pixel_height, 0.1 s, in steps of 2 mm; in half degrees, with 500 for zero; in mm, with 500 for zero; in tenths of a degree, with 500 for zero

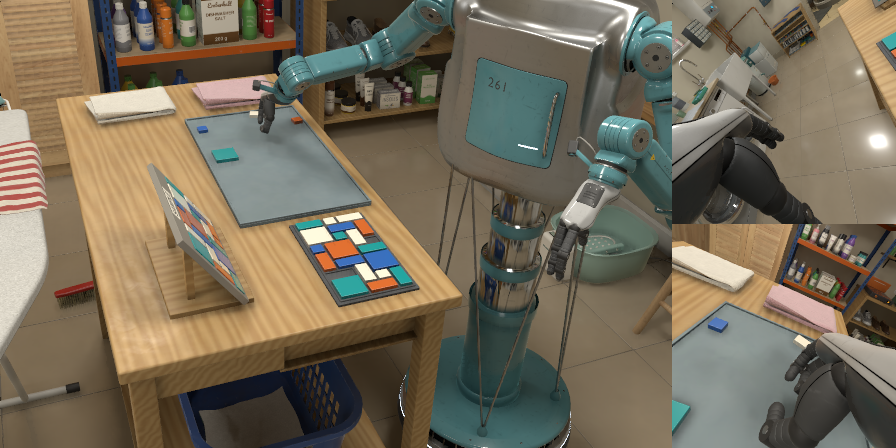R -166 889 1848, -30 95 -9, -20 3 98, 19, tips 17 23 107, 17 71 108, 7 43 74. L 434 776 1140, 1 100 2, 62 -3 78, 96, tips 15 12 123, 21 -106 124, 4 -106 125. Base. Camera 1782, 2 54 84, 100 -3 0

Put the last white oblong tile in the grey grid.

R258118444502510500501t500500500i500500500m500500500 L568253503 B500500500
